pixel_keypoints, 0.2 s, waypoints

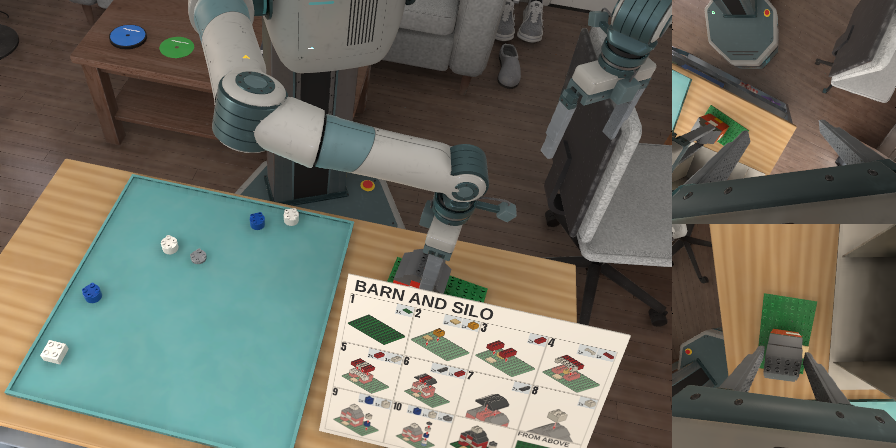R 181 81 1173, -6 61 79, -37 72 -59, 72. L 439 -151 1135, -6 61 79, 91 -29 29, 128. Base. Camera 1064, 6 -61 -79

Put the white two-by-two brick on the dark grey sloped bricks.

R609499492 L767295500 B500500500
